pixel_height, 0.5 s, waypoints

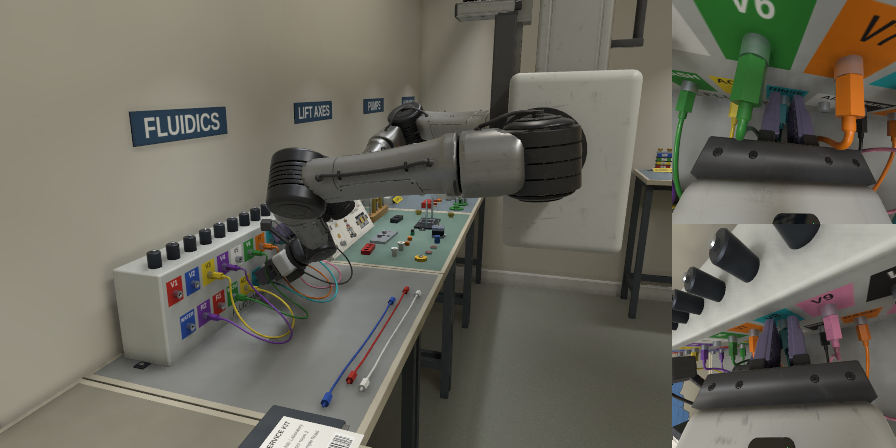R -152 347 1235, -85 52 7, 32 42 85, 13. L -183 424 1154, -77 56 30, 36 0 93, 13. Base. Camera 494, -1 25 97, 100 2 0

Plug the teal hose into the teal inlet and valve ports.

R272231155501500504487 L265274070499500498515 B500500500
